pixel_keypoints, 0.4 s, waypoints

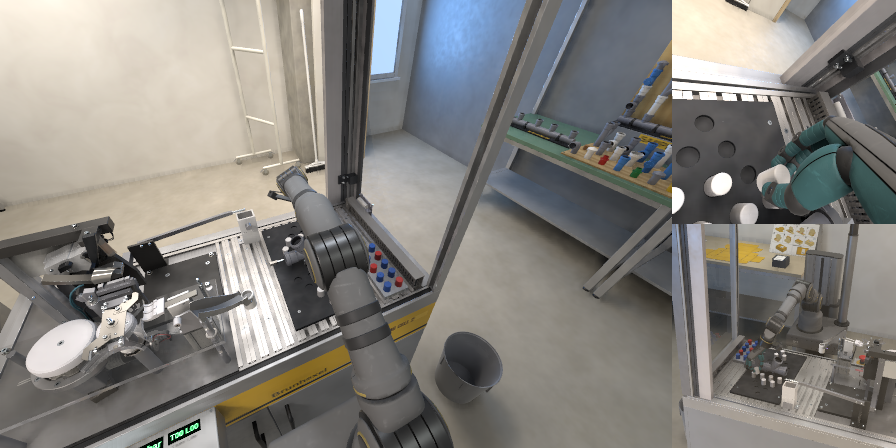R -78 3 855, -7 84 54, 50 -44 75, 14, tips 12 27 104, 17 53 105, 3 53 105. Base. Camera 620, 0 -76 -65

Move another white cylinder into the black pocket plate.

R476460539473510542476506529t501503499i500497499m500499500
